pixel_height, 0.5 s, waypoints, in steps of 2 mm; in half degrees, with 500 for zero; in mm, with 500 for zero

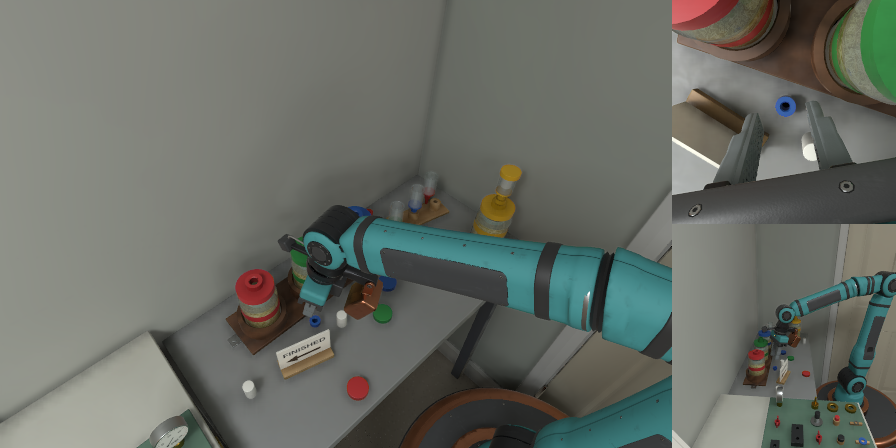R -60 726 459, -22 97 7, 31 0 95, 38. Camera 1595, -1 73 68, 100 2 0

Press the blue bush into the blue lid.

R314311417500501501500
